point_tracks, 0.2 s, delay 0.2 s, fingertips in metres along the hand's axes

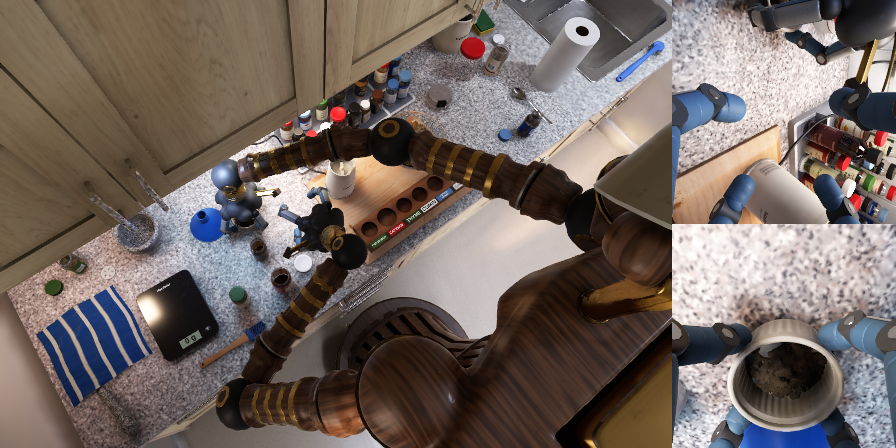R -278 -26 1376, -3 33 94, -60 75 -29, 82, tips 0 -49 178, 50 0 178, 0 52 178, -50 0 178. L -86 -28 1243, -41 -32 85, -84 -22 -49, 95, tips 0 62 179, 55 0 179, 0 -52 179, -52 0 179. Base. Camera 1333, 3 -34 -94
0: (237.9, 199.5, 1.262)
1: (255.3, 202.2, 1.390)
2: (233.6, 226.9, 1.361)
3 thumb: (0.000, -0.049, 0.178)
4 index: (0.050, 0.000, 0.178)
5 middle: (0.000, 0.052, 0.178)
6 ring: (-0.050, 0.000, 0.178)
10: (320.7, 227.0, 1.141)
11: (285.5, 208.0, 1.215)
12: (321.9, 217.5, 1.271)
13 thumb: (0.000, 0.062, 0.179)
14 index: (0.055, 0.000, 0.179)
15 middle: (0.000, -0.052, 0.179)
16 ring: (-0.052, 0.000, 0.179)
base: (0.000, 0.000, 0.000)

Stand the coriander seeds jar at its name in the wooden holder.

0: (237.8, 199.5, 1.262)
1: (253.6, 204.0, 1.387)
2: (235.1, 225.0, 1.362)
3 thumb: (0.000, -0.034, 0.174)
4 index: (0.029, 0.000, 0.172)
5 middle: (0.000, 0.030, 0.172)
6 ring: (-0.028, 0.001, 0.171)
10: (288.2, 235.1, 1.103)
11: (263.6, 228.1, 1.204)
12: (294.4, 236.0, 1.230)
13 thumb: (0.000, 0.043, 0.179)
14 index: (0.043, 0.000, 0.179)
15 middle: (0.000, -0.043, 0.179)
16 ring: (-0.043, 0.000, 0.179)
